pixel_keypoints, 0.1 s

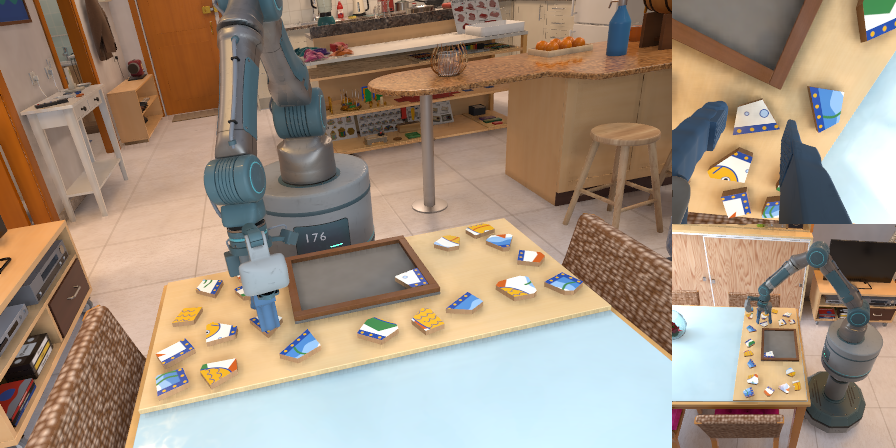R -115 166 840, 17 95 28, 32 21 -92, 67. Base. Camera 1295, -11 -89 -43

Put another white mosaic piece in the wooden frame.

R418555507429637506438667506 B500500500
